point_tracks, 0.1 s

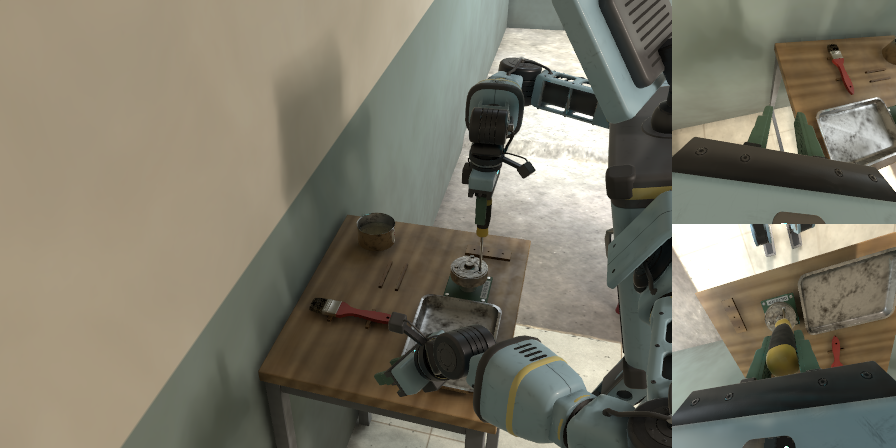R 311 -21 1433, 6 82 57, -35 56 -75, 29. L 92 252 1153, -46 32 83, 69 -46 56, 31. Base. Camera 1053, -7 -82 -57
0: (485.0, 164.2, 1.364)
1: (483.2, 206.9, 1.451)
2: (478.9, 219.4, 1.415)
10: (429.2, 359.7, 1.054)
11: (398.5, 361.7, 1.168)
12: (379.1, 379.1, 1.139)
base: (0.000, 0.000, 0.000)

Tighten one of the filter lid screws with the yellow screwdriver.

0: (485.6, 164.2, 1.366)
1: (484.9, 211.0, 1.440)
2: (478.5, 214.9, 1.430)
10: (429.3, 359.8, 1.054)
11: (398.6, 361.8, 1.168)
12: (379.2, 379.1, 1.139)
